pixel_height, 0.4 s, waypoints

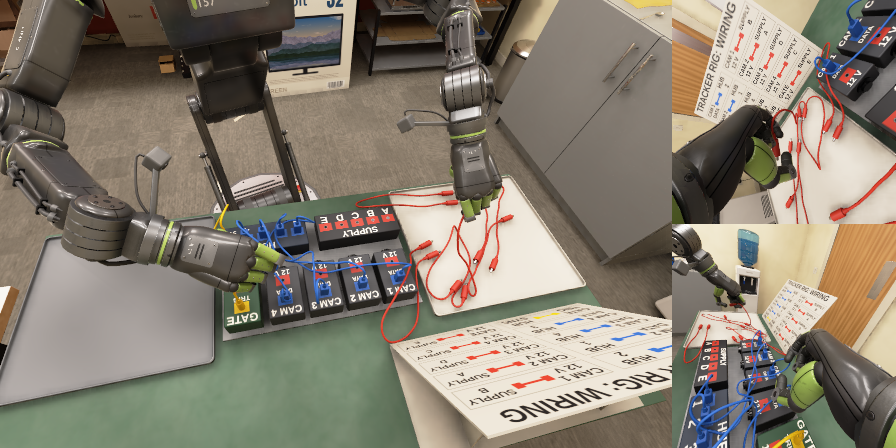R -86 451 242, 47 83 31, 85 -32 -41, 11, tips 17 29 106, 17 66 108, 6 44 74, -10 40 66, -21 39 60. L 280 492 385, 31 95 2, -4 0 100, 13, tips 17 -27 106, 17 -67 107, 6 -44 74, -10 -41 66, -22 -39 60. Base. Camera 625, 4 82 56, 100 -5 0

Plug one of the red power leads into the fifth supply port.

R267255174500500500501t500500500i500500500m500500500r500500500l500500500 L470209159500500506501i500500501m500501500r500500500l500500499 B500500500
